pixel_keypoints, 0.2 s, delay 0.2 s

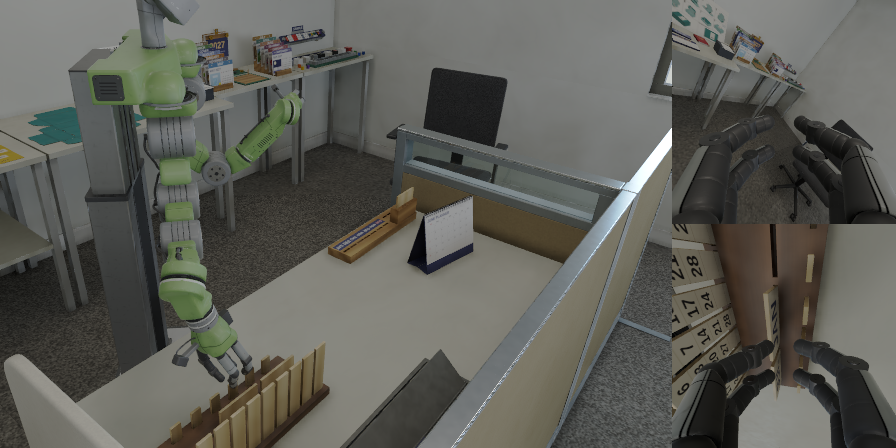R -215 308 1139, 25 80 54, -79 -16 59, 20, tips 18 -18 146, 18 18 147, -18 18 147, -18 -18 147. L -173 -461 2072, -3 -35 94, 83 -53 -17, 20, tips 19 18 147, 18 -18 147, -18 -18 147, -18 18 147. Base. Camera 939, 4 -87 -48

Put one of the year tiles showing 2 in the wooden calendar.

R329703450363768451349757456t500500500i500500499m500501500r500500499 L452323500457313500450320500i500500500m500499500r500501500 B500500500
